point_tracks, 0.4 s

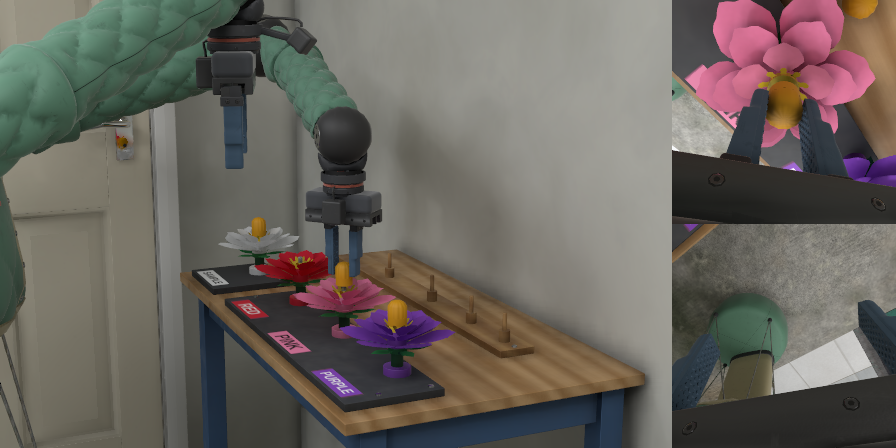R -120 -89 1357, 1 98 21, 4 21 -98, 110. L 13 68 1755, 1 98 21, 90 8 -43, 26. Camera 565, -1 -98 -21
0: (233.1, 49.7, 1.331)
1: (237.9, 142.1, 1.420)
2: (233.2, 158.2, 1.293)
10: (342.4, 190.8, 1.729)
11: (356.3, 267.6, 1.745)
12: (330.0, 264.7, 1.764)

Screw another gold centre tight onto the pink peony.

0: (232.9, 49.7, 1.331)
1: (237.8, 142.1, 1.420)
2: (233.0, 158.1, 1.293)
10: (342.0, 194.5, 1.730)
11: (353.3, 270.8, 1.748)
12: (332.2, 268.5, 1.764)
